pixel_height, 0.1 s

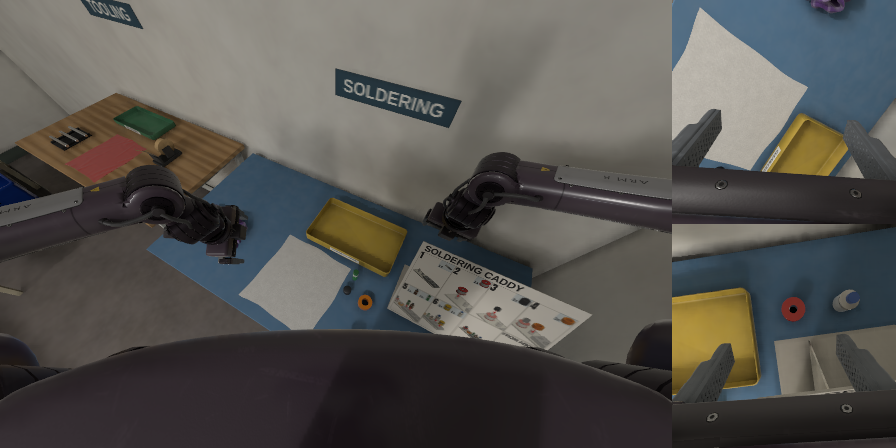R 307 549 332, 20 93 32, 85 0 -53, 92. L -258 536 295, 0 94 34, 0 -34 94, 110. Base. Head 0 57. Camera 842, 0 84 54, 100 0 0

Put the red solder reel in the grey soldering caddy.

R442232246492498505488 L240238307500500500500 B500500500
